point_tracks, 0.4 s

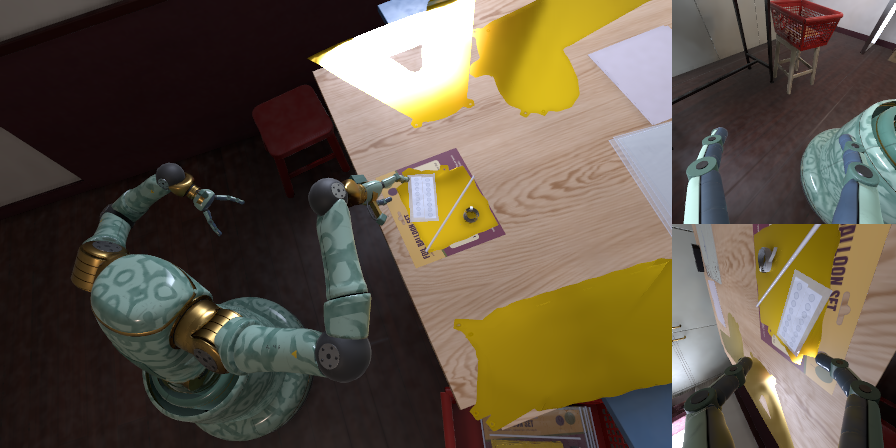R 119 -67 762, 77 -13 62, -45 59 68, 49, tips 0 -30 96, 0 30 97. L -273 -18 994, 78 57 24, -52 82 -24, 83, tips 0 50 96, 0 -49 97. Camera 1521, -13 -37 -92
0: (350.2, 194.2, 0.687)
1: (405.4, 177.4, 0.739)
2: (386.1, 200.0, 0.786)
3: (0.000, -0.030, 0.096)
4: (0.000, 0.030, 0.097)
10: (188.1, 188.2, 0.966)
11: (216.9, 232.4, 0.982)
12: (240.5, 199.9, 1.007)
13: (0.000, 0.050, 0.096)
14: (0.000, -0.049, 0.097)

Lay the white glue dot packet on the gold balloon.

0: (326.0, 197.5, 0.655)
1: (385.7, 179.6, 0.707)
2: (366.4, 203.3, 0.754)
3: (0.000, -0.031, 0.096)
10: (188.1, 188.2, 0.966)
11: (216.9, 232.3, 0.982)
12: (240.5, 199.8, 1.007)
